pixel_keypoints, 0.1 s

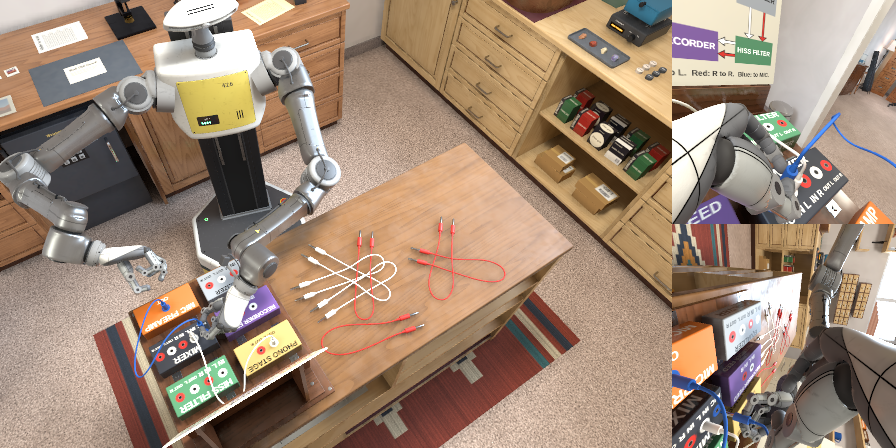R -465 157 1208, 57 81 13, 72 -57 39, 12, tips 17 31 122, 18 71 124, 7 47 80, -11 43 71. L -355 266 1238, -81 40 44, -14 -85 51, 0, tips 18 -40 122, 19 -64 124, 7 -49 68, -11 -47 60. Base. Camera 1288, 2 -55 -83

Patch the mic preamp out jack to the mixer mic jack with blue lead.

R291533500315593501324584499t501500500i499501499m500500500r500501500 L399629505367644504367655504t498494497i501506498m500500500r500500500 B500500500
